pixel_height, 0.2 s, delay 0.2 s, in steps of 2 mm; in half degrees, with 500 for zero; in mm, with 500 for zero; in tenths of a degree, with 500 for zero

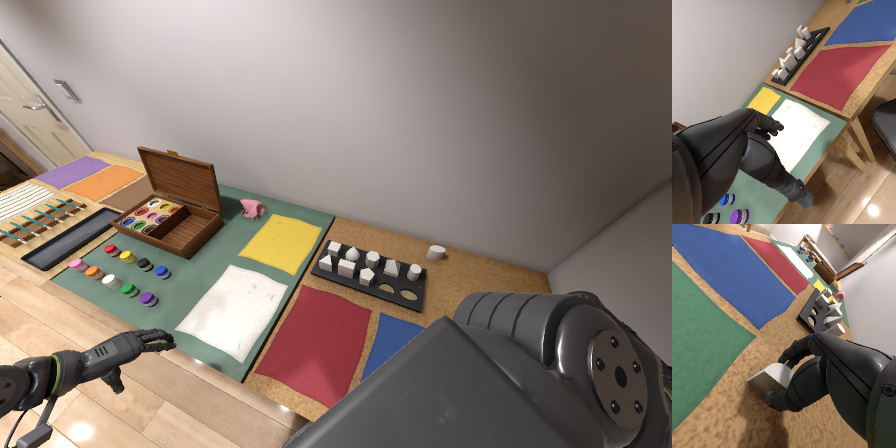R 465 676 225, 0 100 0, -94 0 33, 39, tips 13 15 105, 20 67 105, 5 66 105, -8 34 55, -18 33 49. L -389 533 108, 0 100 0, -60 0 -80, 81, tips 13 10 103, 18 -89 104, 3 -90 105, -11 -90 102, -24 -88 86. Base. Camera 1495, 0 72 69, 100 0 0

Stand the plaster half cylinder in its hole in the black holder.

R497329409500500500504t500498500i500499500m500499500r500500501l500499500 L145364481t500500500i500500500m500500500l500500500 B500500500
